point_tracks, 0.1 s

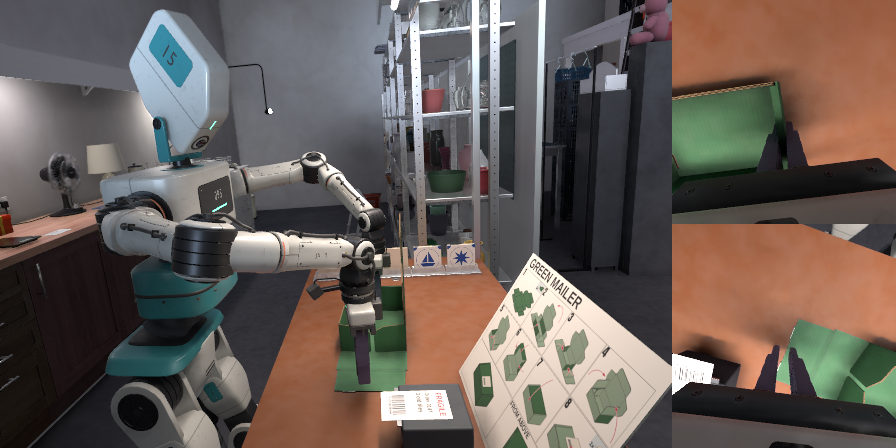R 56 306 882, 8 97 23, -7 -23 97, 18. L 123 240 1268, 9 97 23, 14 -24 96, 9. Base. Camera 552, -8 -97 -23
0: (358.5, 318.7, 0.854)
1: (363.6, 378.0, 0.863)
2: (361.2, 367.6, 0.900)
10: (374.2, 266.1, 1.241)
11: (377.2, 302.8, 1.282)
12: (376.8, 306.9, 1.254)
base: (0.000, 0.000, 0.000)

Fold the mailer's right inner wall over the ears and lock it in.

0: (360.4, 328.0, 0.842)
1: (364.2, 388.1, 0.851)
2: (364.5, 377.0, 0.888)
10: (374.3, 267.5, 1.243)
11: (377.1, 304.6, 1.280)
12: (376.8, 307.5, 1.261)
